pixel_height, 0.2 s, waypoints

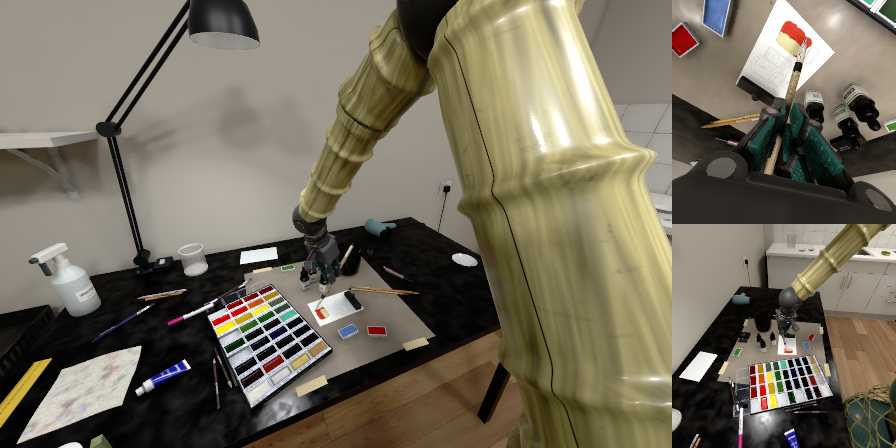R -12 454 620, 24 94 26, -75 1 67, 10. Base. Camera 561, 0 42 91, 100 0 0

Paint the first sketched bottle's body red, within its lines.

R341279089500499500490 B500500500
